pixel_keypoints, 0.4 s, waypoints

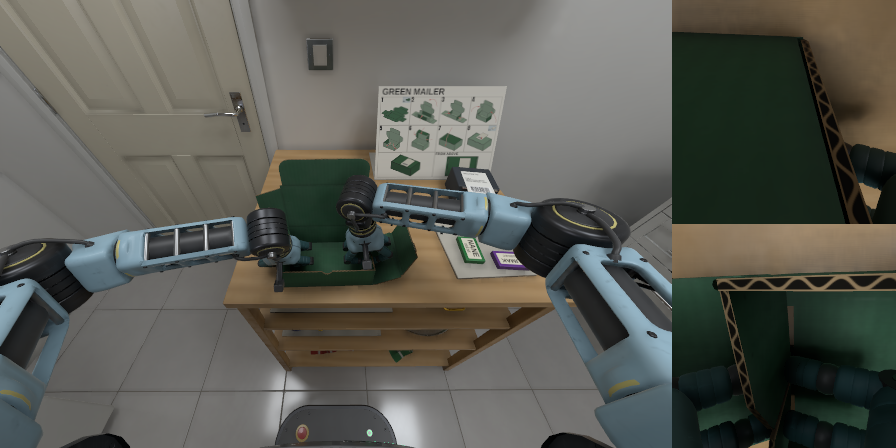R 85 90 590, 20 62 76, -98 14 15, 0, tips 19 -7 109, 19 7 109, -19 6 104, -19 -7 108. L -125 89 594, -5 34 94, -100 3 -6, 19, tips 18 13 108, 19 -22 108, -19 -14 107, -19 20 108. Base. Head 0 47. Camera 503, 0 -68 -73

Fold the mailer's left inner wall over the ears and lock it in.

R526509504535550503528551504t500505496i500493496m500491492r500511490 L443535505443550506461549507t500500501i500498501m500499500r500502501 B500500500 E501500
